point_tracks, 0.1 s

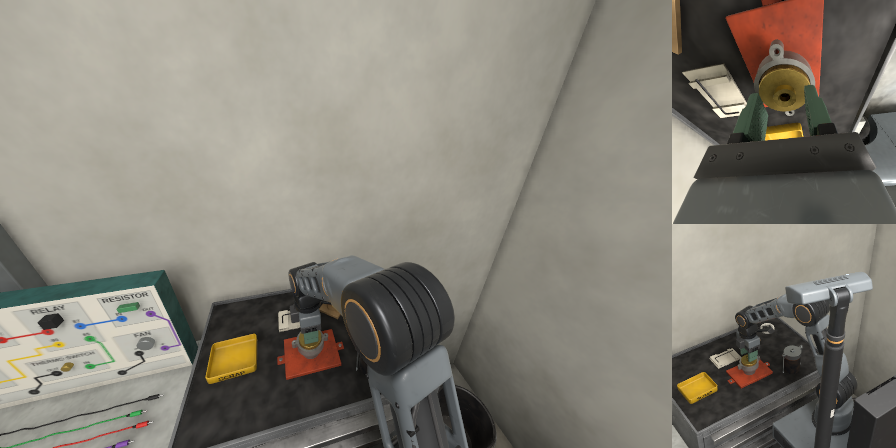R -76 306 647, 0 89 45, 25 43 -87, 48. Base. Camera 673, 0 -89 -46
0: (306.4, 297.9, 0.593)
1: (307.2, 319.3, 0.676)
2: (310.6, 339.1, 0.618)
base: (0.000, 0.000, 0.000)

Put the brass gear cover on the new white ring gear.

0: (306.7, 301.7, 0.600)
1: (307.4, 322.6, 0.683)
2: (310.9, 342.4, 0.624)
